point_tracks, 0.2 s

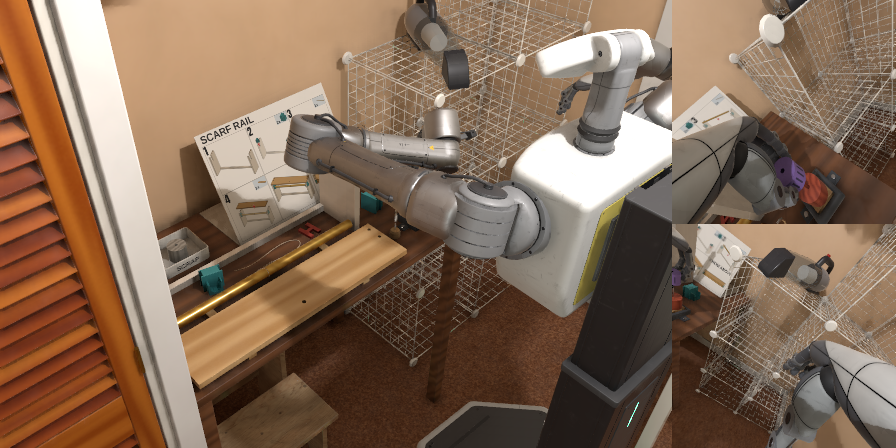R 645 -278 1710, 1 78 63, -63 -48 61, 104, tips 9 -10 133, 25 112 135, 7 113 135, -11 113 131. L 211 -123 1674, 1 78 63, 41 57 -71, 33, tips 14 -25 134, 25 -75 135, 7 -74 135, -11 -69 132. Base. Camera 1107, -1 -78 -63
0: (591.8, 74.6, 1.635)
1: (601.8, 126.0, 1.673)
2: (561.1, 108.0, 1.748)
3: (0.009, -0.010, 0.133)
4: (0.025, 0.112, 0.135)
5: (0.007, 0.113, 0.135)
6: (-0.011, 0.113, 0.131)
10: (420.4, 134.5, 1.598)
11: (422.4, 180.3, 1.655)
12: (412.0, 169.6, 1.693)
13: (0.014, -0.025, 0.134)
14: (0.025, -0.075, 0.135)
15: (0.007, -0.074, 0.135)
16: (-0.011, -0.069, 0.132)
base: (0.000, 0.000, 0.000)

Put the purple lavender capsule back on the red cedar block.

0: (591.7, 74.6, 1.635)
1: (601.7, 126.0, 1.673)
2: (561.0, 108.0, 1.748)
10: (419.9, 137.6, 1.605)
11: (420.4, 181.5, 1.667)
12: (413.0, 173.8, 1.693)
13: (0.014, -0.035, 0.132)
14: (0.024, -0.069, 0.134)
15: (0.007, -0.071, 0.134)
